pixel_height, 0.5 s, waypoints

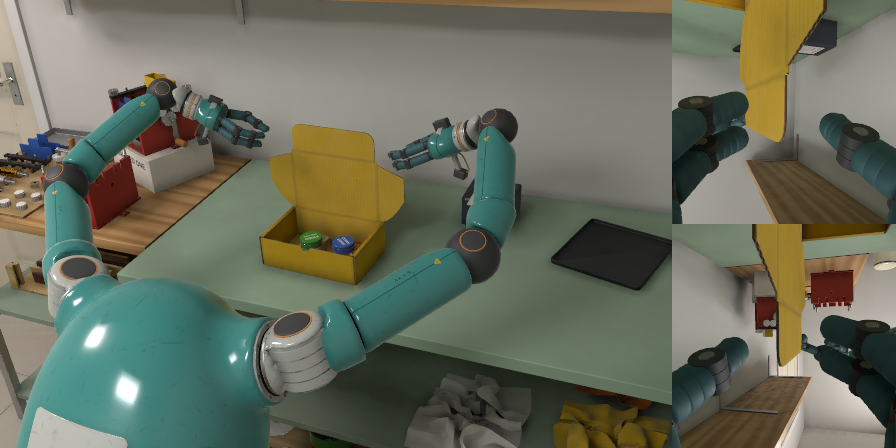R 99 675 1470, -72 42 55, -59 3 -81, 42, tips 0 -30 145, 12 29 147, -12 29 147. L -221 674 1625, 90 42 -11, 14 -2 99, 42, tips 0 30 146, 12 -29 146, -12 -29 146. Base. Camera 942, -3 49 87, 100 7 0

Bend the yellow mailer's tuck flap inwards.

R374145265500500501499t500500500i500500500m500500500 L289132266495518496501t500500500i500500500m500500500 B500500500
